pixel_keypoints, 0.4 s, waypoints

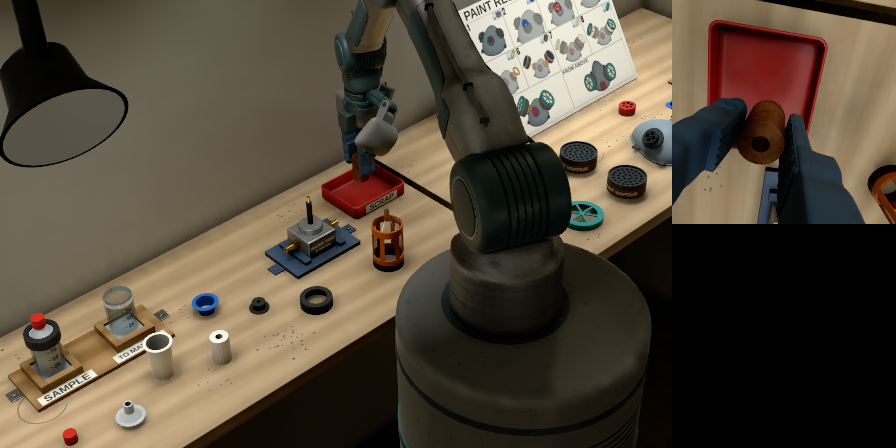R 56 -109 2134, 6 80 59, 53 48 -70, 31. Base. Camera 1279, -6 -80 -60

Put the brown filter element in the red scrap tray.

R527337505524408504536424506 B500500500
